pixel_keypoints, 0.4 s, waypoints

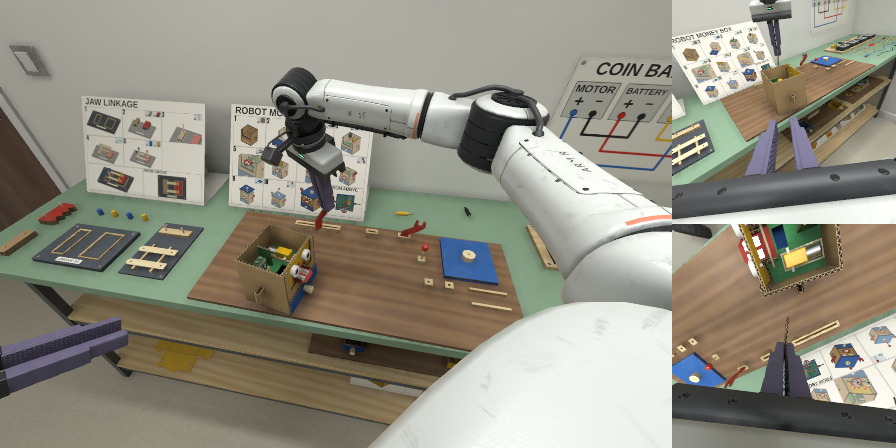R -20 -46 670, 17 62 77, -65 -52 56, 4. L -322 158 432, 64 -13 76, 72 45 -53, 20. Base. Head -39 40. Camera 558, 0 -77 -64

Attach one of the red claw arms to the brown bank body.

R455411472471474485466470476 L155724500 B500500500
